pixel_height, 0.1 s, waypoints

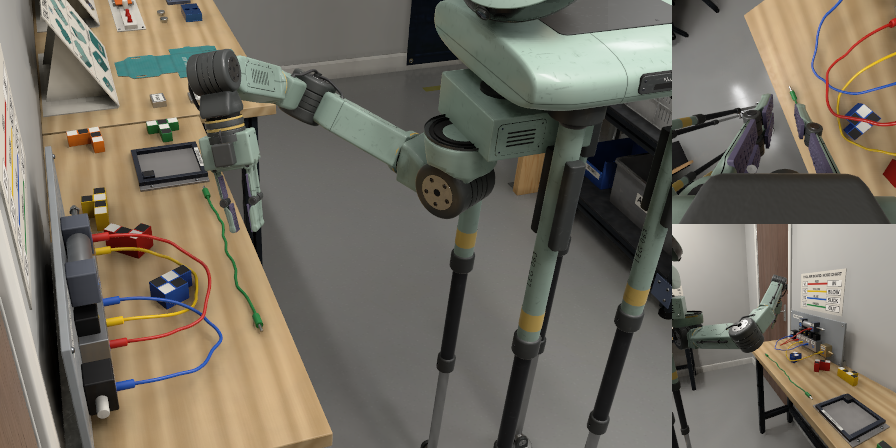R -135 767 1124, 19 91 -36, -97 24 8, 27. Base. Camera 973, 1 57 82, 100 -2 0

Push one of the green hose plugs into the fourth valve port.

R250233178505484509499 B500500500
